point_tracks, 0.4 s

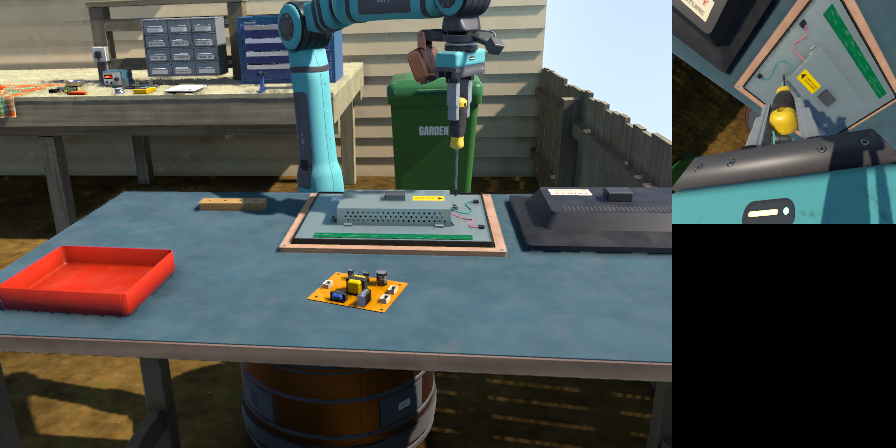R 245 -222 1275, 3 94 33, -66 27 -70, 31. Base. Camera 1296, -4 -94 -33
0: (460.1, 49.7, 1.235)
1: (464.4, 109.9, 1.293)
2: (451.0, 113.6, 1.258)
base: (0.000, 0.000, 0.000)

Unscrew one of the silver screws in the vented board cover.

0: (459.9, 54.2, 1.238)
1: (460.2, 115.2, 1.285)
2: (454.9, 116.7, 1.271)
